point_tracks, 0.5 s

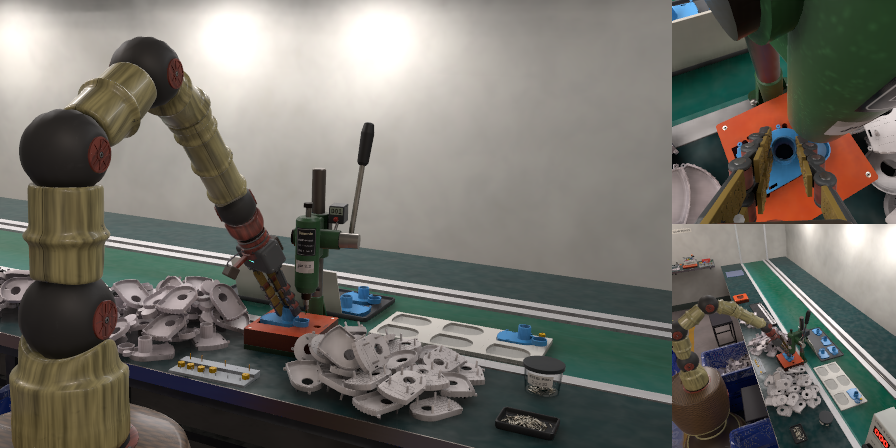R -105 179 1687, 35 78 52, 70 15 -70, 27. Base. Camera 596, 3 -98 -20
0: (265.4, 263.2, 1.625)
1: (280.0, 302.0, 1.704)
2: (294.1, 306.9, 1.671)
base: (0.000, 0.000, 0.000)

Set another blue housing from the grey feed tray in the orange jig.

0: (264.1, 266.0, 1.624)
1: (281.2, 304.6, 1.700)
2: (291.9, 308.3, 1.675)
